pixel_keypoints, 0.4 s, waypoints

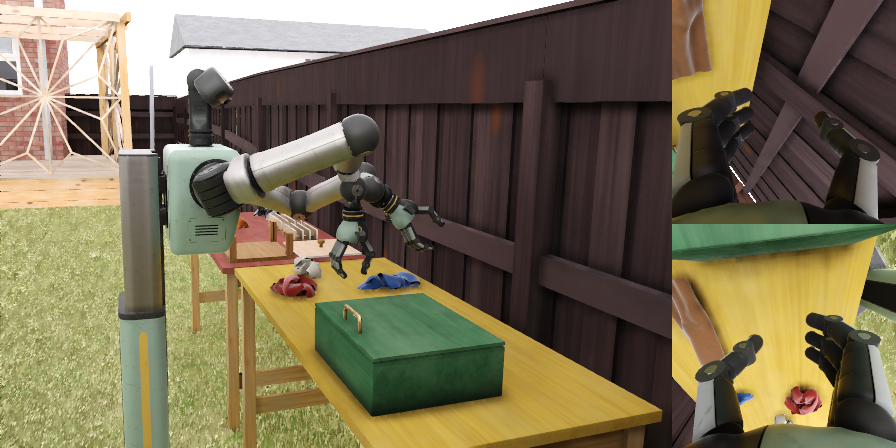R 48 131 1800, 0 98 18, -95 6 -32, 49, tips 0 -34 145, 23 33 146, 0 33 147, -23 33 147. L 291 33 1893, 80 57 18, 50 -80 33, 71, tips 0 45 145, 23 -44 146, 0 -44 147, -23 -44 146. Base. Camera 634, 1 -98 -18

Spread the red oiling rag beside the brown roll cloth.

R516506500528565501503568499t500499500i500500500m500500500r500501500 L549482497588507486567542486t500500500i500500500m500500500r500500500 B500500500
